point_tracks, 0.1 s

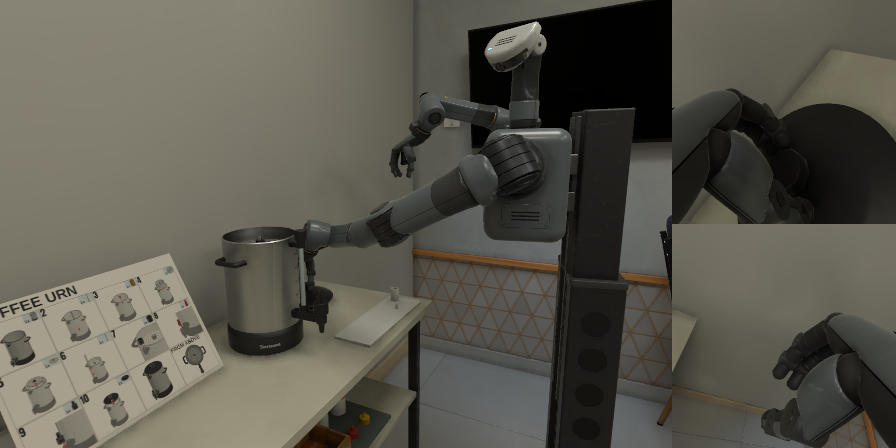R 227 -173 1507, 3 98 21, -66 -14 74, 30, tips 16 23 124, 26 70 125, 6 70 125, -13 40 66. L -108 198 1464, 3 98 20, 63 14 -76, 55, tips 17 -11 124, 27 -82 124, 6 -83 124, -13 -40 66. Base. Camera 539, -3 -98 -20
0: (402.2, 135.9, 1.482)
1: (407.8, 172.3, 1.489)
2: (396.4, 171.5, 1.526)
3: (0.016, 0.023, 0.124)
4: (0.026, 0.070, 0.125)
5: (0.006, 0.070, 0.125)
6: (-0.013, 0.040, 0.066)
10: (300.6, 248.0, 1.440)
11: (309.0, 286.1, 1.435)
12: (295.8, 280.6, 1.493)
13: (0.017, -0.011, 0.124)
14: (0.027, -0.082, 0.124)
15: (0.006, -0.083, 0.124)
16: (-0.013, -0.040, 0.066)
base: (0.000, 0.000, 0.000)

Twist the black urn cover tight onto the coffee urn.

0: (402.2, 135.9, 1.482)
1: (407.9, 172.3, 1.488)
2: (396.4, 171.5, 1.526)
3: (0.017, 0.023, 0.123)
5: (0.006, 0.069, 0.125)
10: (300.5, 248.0, 1.440)
11: (308.1, 285.7, 1.439)
12: (296.6, 280.9, 1.489)
13: (0.016, -0.016, 0.124)
14: (0.027, -0.077, 0.124)
15: (0.006, -0.078, 0.124)
